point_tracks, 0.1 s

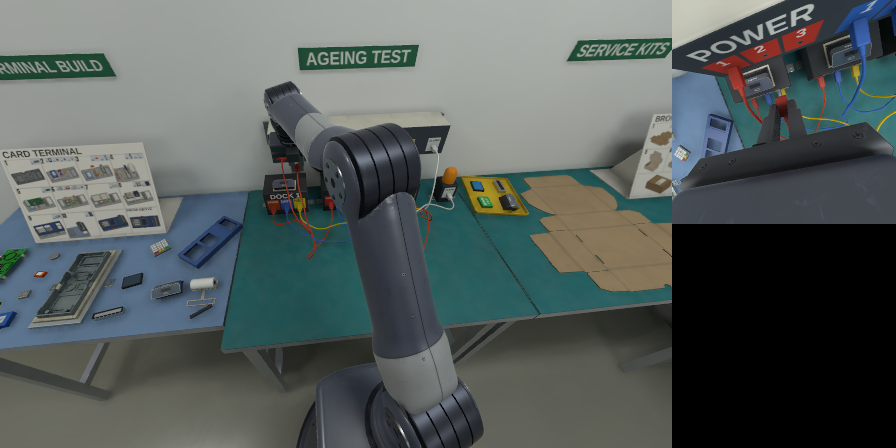R -113 -168 744, -1 39 92, 100 -7 4, 13. Base. Head -6 47. Camera 654, 0 -68 -73
0: (290.4, 136.5, 0.634)
1: (290.7, 165.8, 0.743)
2: (302.2, 165.2, 0.745)
base: (0.000, 0.000, 0.000)
head: (-0.104, 0.821)

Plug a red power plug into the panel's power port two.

0: (290.5, 133.4, 0.645)
1: (292.3, 162.6, 0.754)
2: (299.2, 162.2, 0.756)
